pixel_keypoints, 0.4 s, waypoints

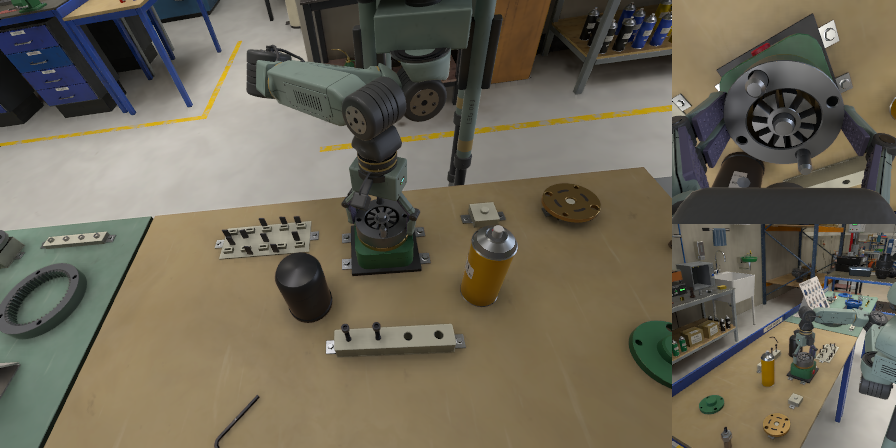R 90 -5 669, 15 64 75, 87 27 -41, 103. Base. Camera 600, -15 -65 -75

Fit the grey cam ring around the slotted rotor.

R541426500513481505579509495 B500500500
